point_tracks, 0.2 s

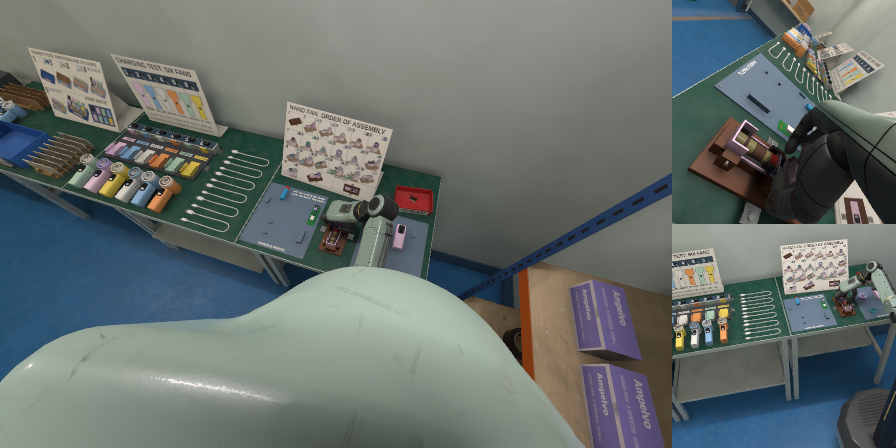R 6 9 929, -4 36 93, -92 -38 11, 17, tips 22 31 129, 23 82 131, 8 51 85, -13 49 75. Base. Head 19 60. Camera 1649, 0 -50 -87
0: (338.3, 212.7, 0.817)
1: (341.1, 227.4, 0.927)
2: (332.2, 223.6, 0.931)
3: (0.022, 0.031, 0.129)
4: (0.023, 0.082, 0.131)
5: (0.008, 0.051, 0.085)
6: (-0.013, 0.049, 0.075)
base: (0.000, 0.000, 0.000)
head: (0.327, 1.047)

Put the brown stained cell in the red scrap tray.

0: (338.3, 211.1, 0.809)
1: (341.2, 226.1, 0.918)
2: (332.1, 222.3, 0.922)
4: (0.022, 0.082, 0.130)
5: (0.007, 0.052, 0.088)
6: (-0.013, 0.048, 0.079)
head: (0.324, 1.047)
